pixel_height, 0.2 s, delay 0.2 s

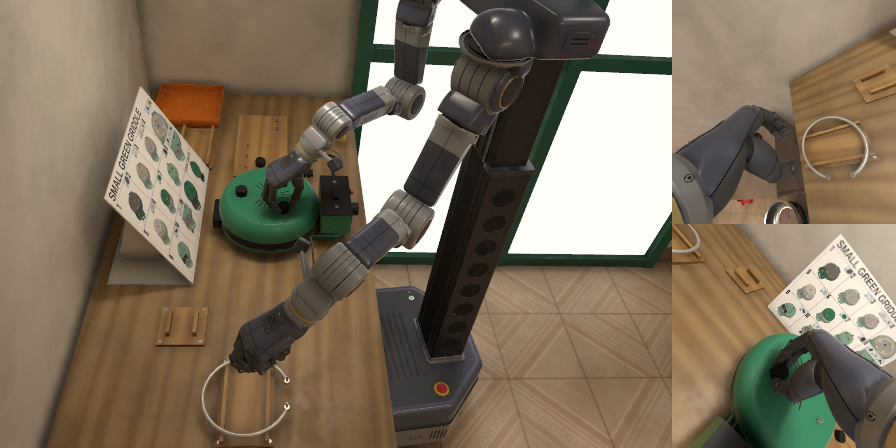R -47 967 1065, 1 100 1, -94 1 -35, 20, tips 15 29 124, 24 63 126, 6 63 125, -10 41 57, -21 40 52. L -53 884 582, 0 100 0, 95 0 32, 42, tips 15 -18 124, 23 -75 126, 6 -75 125, -10 -40 66, -21 -39 60. Base. Camera 1092, 5 69 72, 100 -8 0

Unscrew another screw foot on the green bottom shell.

R283203125499419500485t501515496i498490497m500491496r500502498l500501499 L263357208500500500501t500500500i500500500m500500500r500500500l500500499 B500500500
